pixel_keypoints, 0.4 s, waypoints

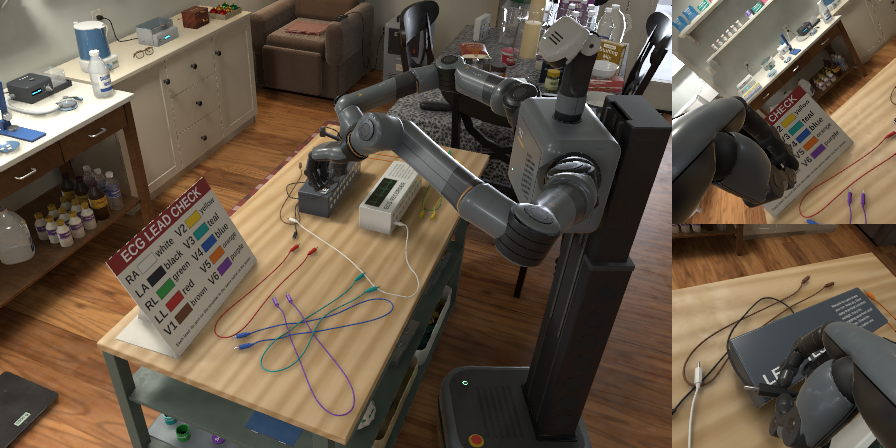R -19 -149 1923, -17 95 27, -21 -30 93, 0, tips 17 33 107, 25 54 109, 6 45 63, -14 44 56. L -22 -96 1373, -16 75 64, 82 46 -33, 0, tips 16 -42 122, 24 -52 125, 6 -51 124, -13 -52 121. Base. Camera 1129, 0 -82 -57

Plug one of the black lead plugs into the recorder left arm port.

R531393466520450460521448466t502509496i499492495m500500500r500499501 L516380580510441579505434579t500500500i500502499m500500499r500500500 B500500500
